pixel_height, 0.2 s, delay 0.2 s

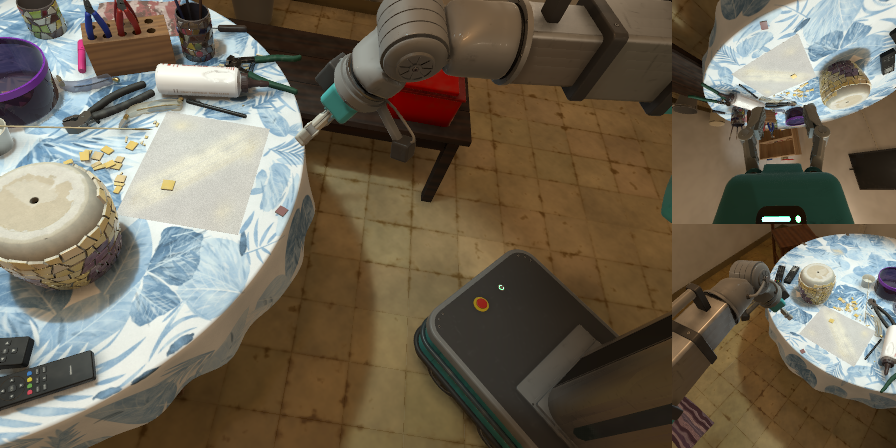R 17 419 428, -44 88 19, -55 -10 -83, 42. Camera 707, 9 83 54, 99 -11 0

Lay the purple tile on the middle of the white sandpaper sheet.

R290093297515497505500
